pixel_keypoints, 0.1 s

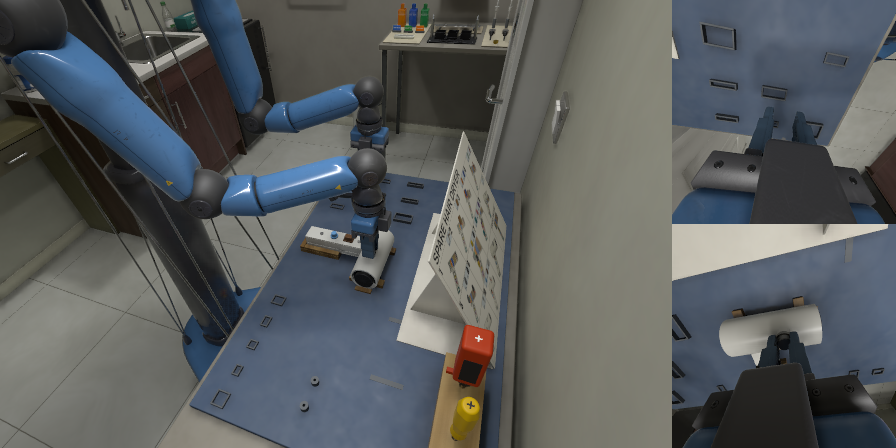R 79 58 862, 9 74 67, -37 65 -66, 18. L 99 -163 1073, 8 73 67, -92 -20 33, 30. Base. Camera 1566, -8 -73 -68

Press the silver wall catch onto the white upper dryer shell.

R531478502536525506529548497 L532359500 B500500500
